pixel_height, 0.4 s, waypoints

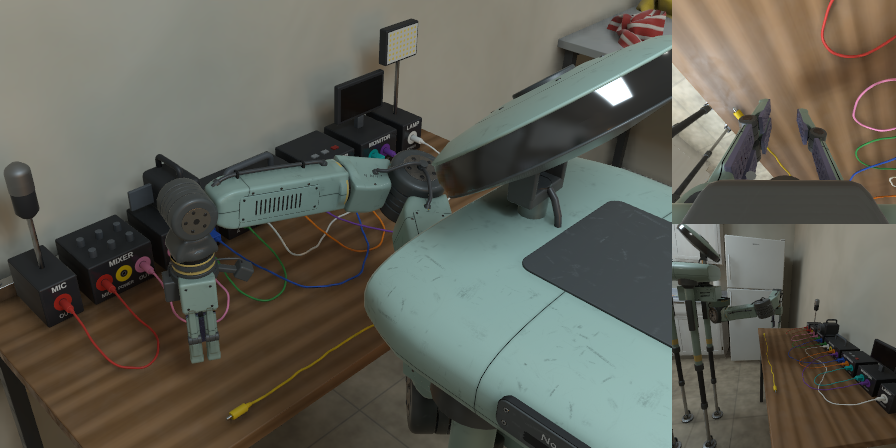R -206 817 900, -1 100 1, -26 -1 96, 34. Base. Camera 905, 0 55 83, 100 0 0

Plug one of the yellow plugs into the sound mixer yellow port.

R239384052499452499500 B500500500
